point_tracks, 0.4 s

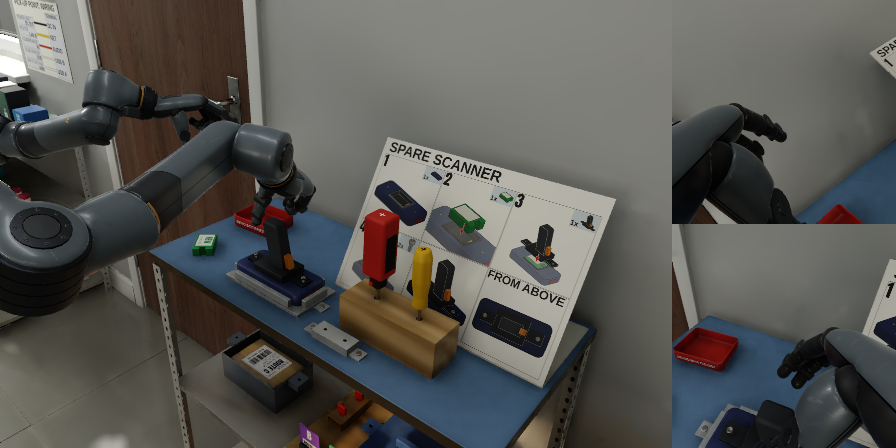R -111 -23 1019, -34 66 67, 67 -33 67, 65, tips 17 6 123, 27 88 125, 6 88 125, -13 40 67. L -250 -172 1147, 49 71 50, -72 66 -23, 71, tips 17 13 122, 29 -105 123, 6 -43 75, -13 -40 66. Base. Camera 610, 0 -89 -46
0: (293.4, 162.0, 0.938)
1: (256.5, 217.9, 0.991)
2: (291.0, 202.9, 1.047)
3: (0.017, 0.006, 0.123)
4: (0.027, 0.088, 0.125)
5: (0.006, 0.088, 0.125)
6: (-0.013, 0.040, 0.067)
10: (176.0, 90.6, 1.087)
11: (195.9, 153.1, 1.136)
12: (229.8, 125.6, 1.157)
13: (0.017, 0.013, 0.122)
14: (0.029, -0.105, 0.123)
15: (0.006, -0.043, 0.075)
16: (-0.013, -0.040, 0.066)
base: (0.000, 0.000, 0.000)

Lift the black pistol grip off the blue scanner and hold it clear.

0: (294.0, 181.9, 0.958)
1: (261.7, 234.4, 1.016)
2: (289.0, 221.5, 1.062)
3: (0.017, 0.014, 0.123)
4: (0.027, 0.079, 0.125)
5: (0.006, 0.079, 0.125)
10: (176.1, 90.7, 1.087)
11: (196.0, 153.1, 1.136)
12: (229.9, 125.7, 1.157)
13: (0.018, 0.013, 0.122)
16: (-0.013, -0.041, 0.067)
